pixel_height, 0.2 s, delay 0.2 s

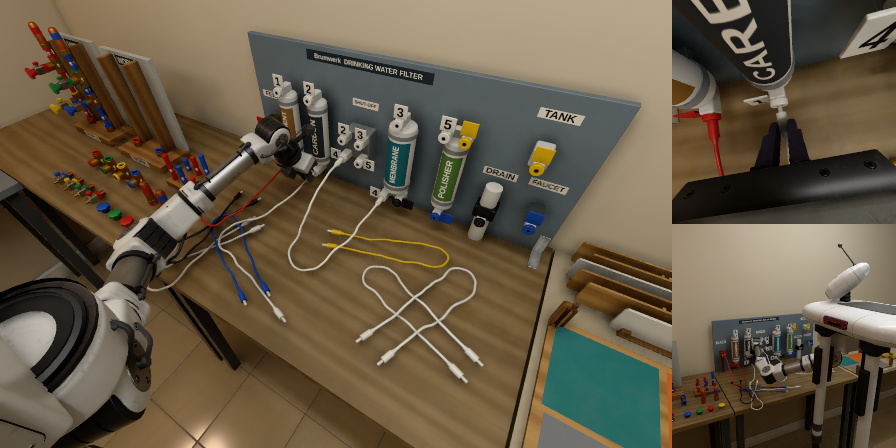R -106 608 775, 26 88 39, 85 -1 -53, 12. Base. Camera 684, -3 72 69, 100 4 0

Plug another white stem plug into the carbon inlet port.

R311172076501500500488 B500500500
